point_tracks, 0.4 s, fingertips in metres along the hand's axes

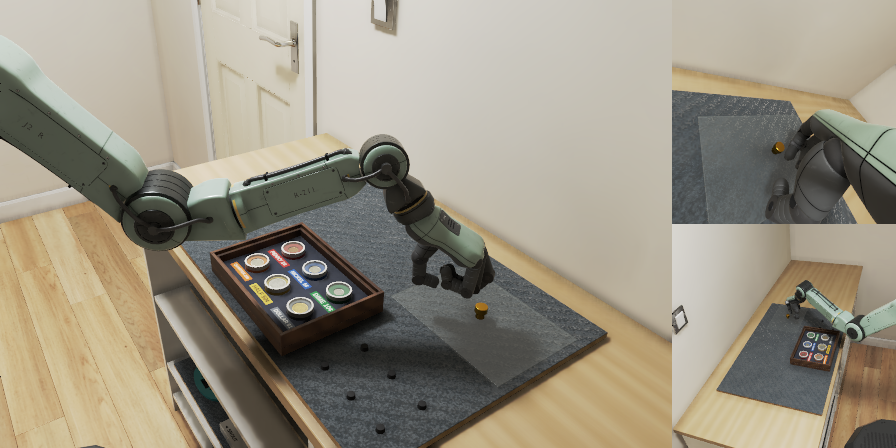R 188 112 982, -3 85 52, 97 16 -21, 18, tips 22 30 128, 23 80 130, 8 53 89, -14 48 79. Base. Camera 674, 1 -85 -52
0: (457.2, 229.5, 0.920)
1: (436.0, 288.2, 0.986)
2: (458.8, 292.3, 0.978)
3 thumb: (0.022, 0.030, 0.128)
4 index: (0.023, 0.080, 0.130)
5 middle: (0.008, 0.053, 0.089)
6 ring: (-0.014, 0.048, 0.079)
base: (0.000, 0.000, 0.000)

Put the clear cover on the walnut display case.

0: (490.3, 239.6, 0.921)
1: (468.5, 297.8, 0.987)
2: (490.5, 301.6, 0.979)
3 thumb: (0.022, 0.032, 0.128)
4 index: (0.023, 0.081, 0.130)
5 middle: (0.008, 0.053, 0.090)
6 ring: (-0.014, 0.048, 0.080)
